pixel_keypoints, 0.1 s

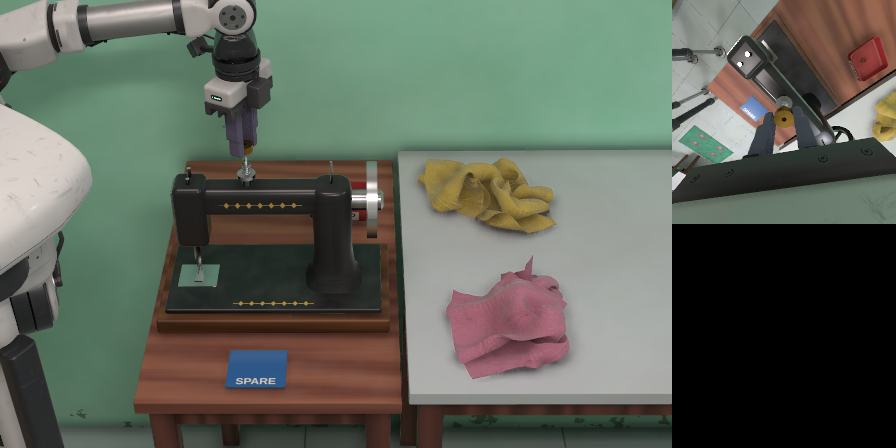R -139 -121 1682, 2 80 60, 49 -53 69, 26. Camera 1212, -2 -80 -60

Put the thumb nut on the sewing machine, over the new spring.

R402276501401390503414372499
